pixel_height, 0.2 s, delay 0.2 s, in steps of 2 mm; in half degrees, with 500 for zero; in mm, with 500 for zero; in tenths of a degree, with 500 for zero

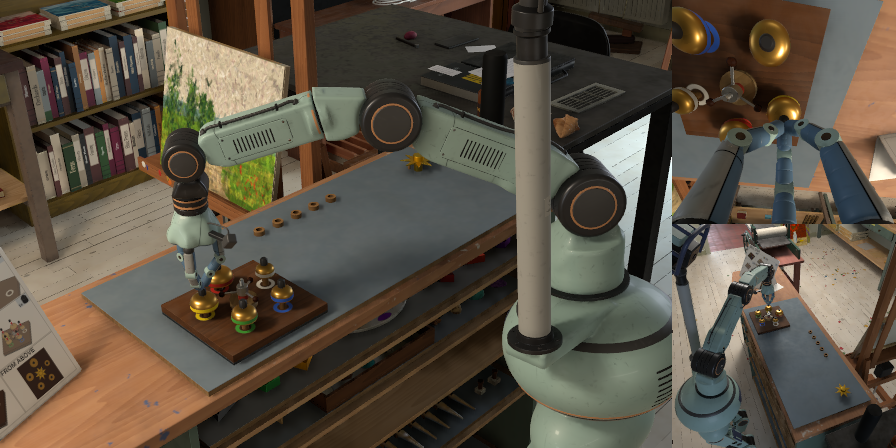R -276 866 1345, -1 100 1, -93 0 -36, 0, tips 0 -7 147, 7 4 147, -6 4 148. Base. Camera 1877, -2 49 87, 100 3 0

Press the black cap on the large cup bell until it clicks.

R200289495500500500500t500506497i492496496m509495495 B500500500
